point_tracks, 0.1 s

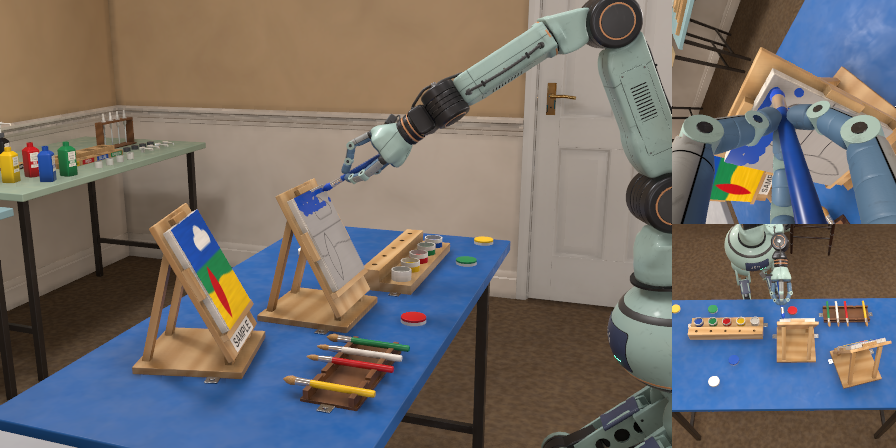R 30 -105 1665, -74 52 43, 57 82 -2, 5, tips 0 -11 144, 11 5 145, -8 5 144. Base. Camera 608, -1 -97 -25
0: (393.1, 140.6, 1.614)
1: (345.7, 167.9, 1.666)
2: (352.6, 177.8, 1.665)
3: (0.000, -0.011, 0.144)
4: (0.011, 0.005, 0.145)
5: (-0.008, 0.005, 0.144)
base: (0.000, 0.000, 0.000)

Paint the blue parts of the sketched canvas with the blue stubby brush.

0: (388.5, 144.5, 1.591)
1: (340.1, 171.2, 1.643)
2: (348.4, 183.1, 1.642)
3: (0.000, 0.009, 0.132)
4: (-0.012, -0.010, 0.127)
5: (0.012, -0.009, 0.128)
